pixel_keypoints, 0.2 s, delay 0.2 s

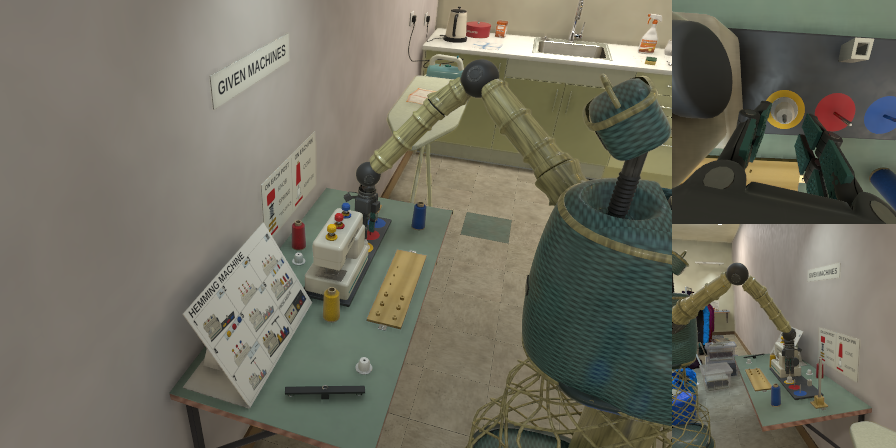R 106 20 2012, -3 84 54, 54 -44 72, 43. Base. Camera 1933, 2 -84 -54

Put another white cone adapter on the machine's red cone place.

R529463499523510498532499499
